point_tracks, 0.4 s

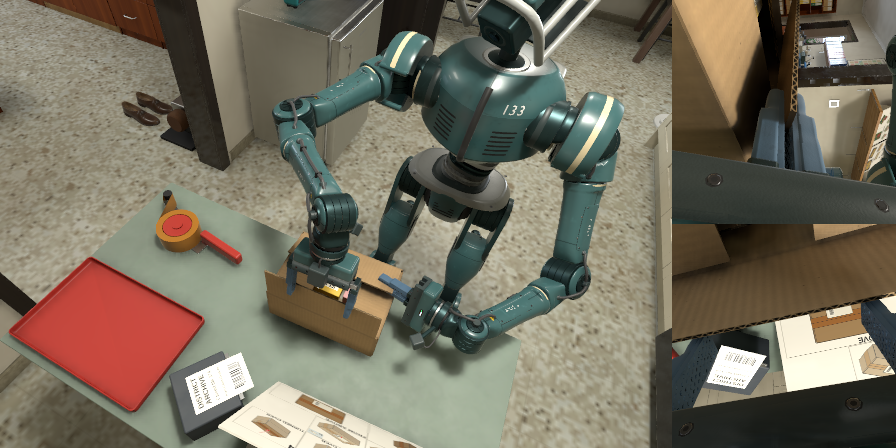R -33 146 769, -15 79 60, 92 34 -21, 110. L 108 128 888, -79 -46 41, 18 -81 -56, 3. Base. Camera 893, 6 -62 -79
0: (326.5, 252.3, 0.697)
1: (288.3, 285.8, 0.783)
2: (348.9, 310.8, 0.755)
10: (430.5, 309.5, 0.838)
11: (384.3, 276.5, 0.882)
12: (381.8, 283.8, 0.894)
base: (0.000, 0.000, 0.000)

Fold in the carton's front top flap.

0: (335.4, 236.4, 0.728)
1: (297.8, 270.3, 0.813)
2: (356.4, 293.8, 0.786)
10: (430.5, 309.6, 0.842)
11: (384.0, 277.6, 0.886)
12: (381.9, 284.1, 0.897)
